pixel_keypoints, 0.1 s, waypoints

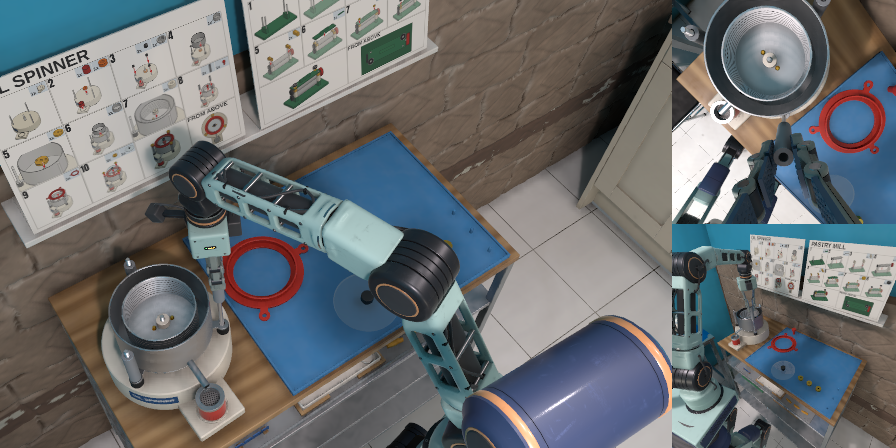R -207 87 1334, -4 58 81, -16 -81 57, 19. Base. Camera 1445, 6 -57 -82

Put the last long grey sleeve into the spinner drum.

R377528517382592521381578512 B501500500
